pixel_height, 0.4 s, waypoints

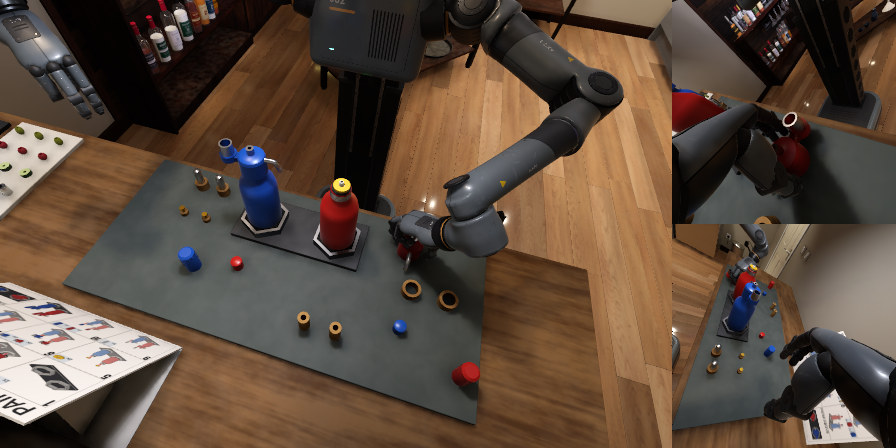R -445 397 527, 0 100 0, 68 0 -73, 68, tips 17 4 123, 27 89 125, 6 89 124, -13 40 67. L 201 655 387, 0 100 0, 66 0 -75, 67, tips 16 -5 123, 27 -88 124, 6 -88 125, -13 -41 66. Base. Camera 704, 3 83 55, 100 -4 0

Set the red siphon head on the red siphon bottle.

R080096307500500500499t500500500i500500500m500500500r500500501 L412243048500500500488t500494500i499506500m500505500r500500500 B500500500
